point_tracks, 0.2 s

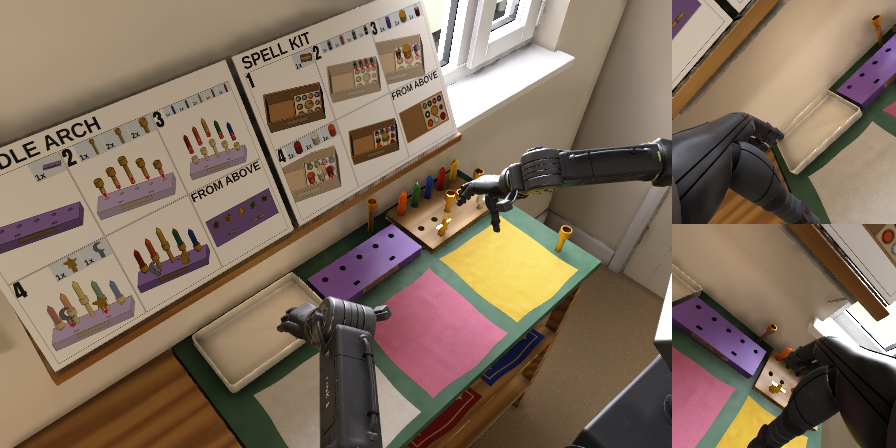R 297 -20 1151, 0 70 72, -60 -57 56, 81, tips 13 -10 103, 18 89 104, 3 90 105, -11 90 102, -24 88 86. L -37 199 935, 0 70 72, 60 57 -56, 81, tips 13 10 103, 18 -89 104, 3 -90 105, -11 -90 102, -24 -88 86. Base. Camera 1091, 0 -70 -72
0: (488.8, 169.2, 1.065)
1: (495.9, 227.2, 1.123)
2: (459.9, 200.0, 1.179)
3: (0.013, -0.010, 0.103)
4: (0.018, 0.089, 0.104)
5: (0.003, 0.090, 0.105)
6: (-0.011, 0.090, 0.102)
7: (-0.024, 0.088, 0.086)
10: (310.8, 298.4, 0.849)
11: (331.0, 361.8, 0.907)
12: (296.5, 320.7, 0.963)
13: (0.013, 0.010, 0.103)
14: (0.018, -0.089, 0.104)
15: (0.003, -0.090, 0.105)
16: (-0.011, -0.090, 0.102)
17: (-0.024, -0.088, 0.086)
base: (0.000, 0.000, 0.000)

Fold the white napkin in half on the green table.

0: (488.9, 169.0, 1.066)
1: (495.8, 227.0, 1.124)
2: (459.9, 199.8, 1.180)
10: (311.2, 297.8, 0.850)
11: (331.2, 361.2, 0.908)
12: (296.7, 320.3, 0.964)
base: (-0.003, 0.057, 0.012)
